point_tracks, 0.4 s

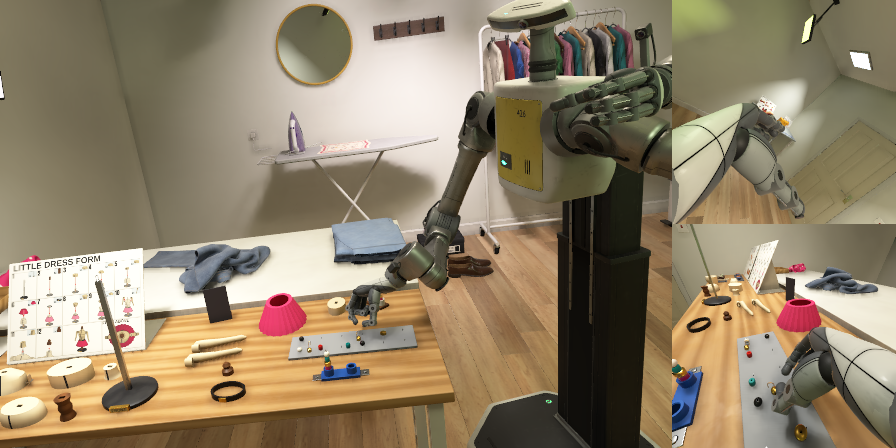R 65 272 1427, -25 96 -15, -78 -10 62, 4, tips 17 36 122, 18 66 124, 6 47 80, -11 43 72. L 337 -174 743, -97 23 7, 2 -22 98, 104, tips 9 10 133, 25 -112 135, 6 -113 135, -11 -113 131. Base. Camera 1481, -13 -95 -30
0: (369.5, 280.4, 1.445)
1: (362.7, 324.6, 1.419)
2: (355.5, 322.6, 1.434)
3: (0.017, 0.036, 0.122)
4: (0.018, 0.066, 0.124)
5: (0.006, 0.047, 0.080)
6: (-0.011, 0.043, 0.072)
10: (660.0, 78.0, 0.735)
11: (556.5, 99.7, 0.804)
12: (594.1, 98.6, 0.683)
13: (0.009, 0.010, 0.133)
14: (0.025, -0.112, 0.135)
15: (0.006, -0.113, 0.135)
16: (-0.011, -0.113, 0.131)
base: (0.000, 0.000, 0.000)

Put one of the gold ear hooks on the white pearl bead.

0: (369.2, 282.2, 1.444)
1: (362.2, 326.4, 1.419)
2: (355.2, 324.5, 1.434)
5: (0.006, 0.047, 0.079)
10: (659.9, 78.0, 0.735)
11: (556.5, 99.6, 0.804)
12: (594.1, 98.4, 0.683)
